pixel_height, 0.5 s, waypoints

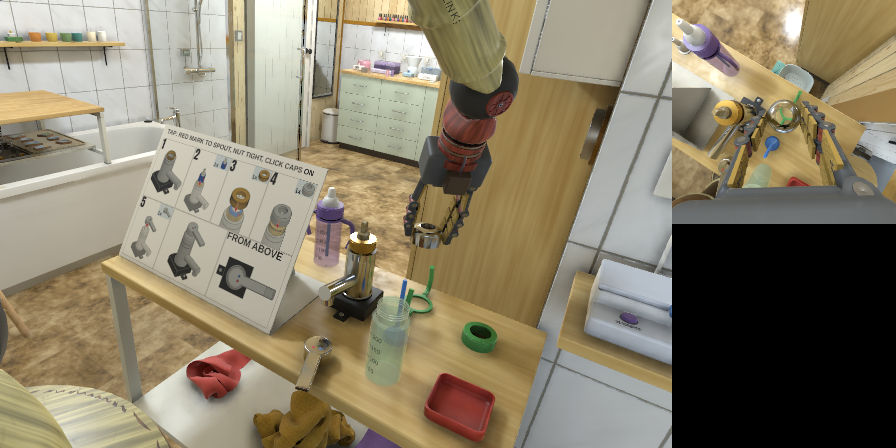R 188 317 677, -1 91 41, 100 1 1, 53. Camera 503, 3 43 90, 100 -8 0

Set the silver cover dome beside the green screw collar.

R467275097503462500490
